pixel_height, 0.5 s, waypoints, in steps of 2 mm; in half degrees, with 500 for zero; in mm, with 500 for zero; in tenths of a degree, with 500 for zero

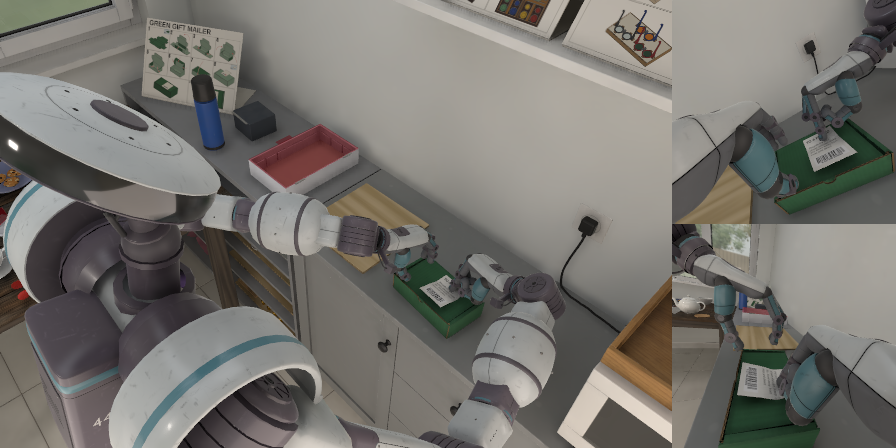R 292 1086 894, -47 86 21, -17 -32 93, 0, tips 30 55 100, 26 60 154, 9 54 93. L 195 1048 936, 26 96 9, -76 26 -60, 56, tips 21 -20 153, 30 -96 155, 6 -96 154. Base. Camera 1958, -1 69 72, 100 1 0

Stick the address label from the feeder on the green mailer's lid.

R454291427498500500500t500500500i500497499m500500500 L422267437484505517500t500500500i500499500m500500500 B500500500
